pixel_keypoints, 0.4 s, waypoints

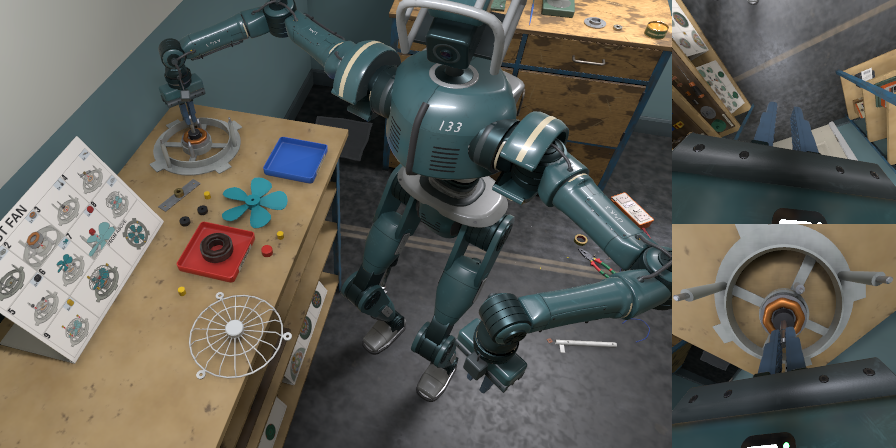R -421 -304 1557, 2 66 75, -81 45 -37, 7. L 257 279 969, 2 66 75, 60 59 -54, 20. Base. Camera 1065, -2 -66 -75

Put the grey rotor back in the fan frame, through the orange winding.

R345294506357344505352348506 L655682500 B500500500
